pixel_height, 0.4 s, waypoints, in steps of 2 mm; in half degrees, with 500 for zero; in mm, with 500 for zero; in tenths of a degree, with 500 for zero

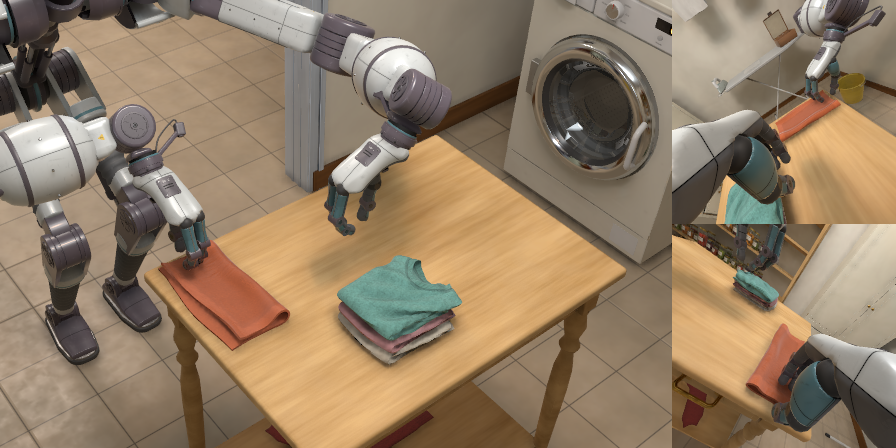R -244 1242 1316, 5 99 -9, 61 -10 -78, 32, tips 21 32 153, 30 84 155, 6 84 155. L 67 1133 1300, 0 100 0, 78 0 62, 20, tips 21 -38 153, 30 -79 154, 6 -79 154. Base. Camera 2073, 2 66 75, 100 -3 0

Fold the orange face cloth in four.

R187252413t500499500i500500500m500500500 L353216470500500500501t500500501i500500500m500500500 B500500500
